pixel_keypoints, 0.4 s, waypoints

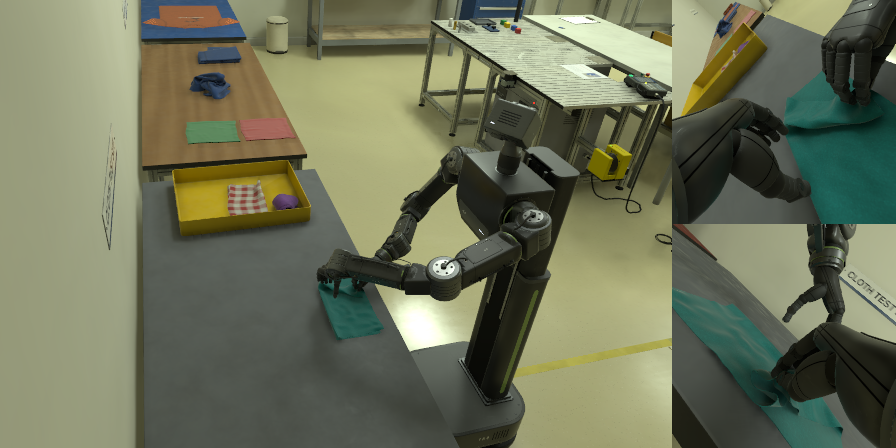R 79 213 1849, -47 86 18, -62 -18 -76, 0, tips 11 42 100, 17 44 104, 3 47 105, -11 41 103, -23 43 92. L -12 202 1769, -7 82 57, 29 56 -78, 56, tips 12 -5 104, 18 -73 105, 3 -74 105, -11 -74 102, -22 -74 92. Base. Camera 1236, 6 -83 -56

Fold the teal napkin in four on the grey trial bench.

R526529496517576505515577505t506523486i499484492m501491495r500500500l500499500 L498549500499606498492581502t500500500i500500500m500500500r500500500l500500500 B500500500
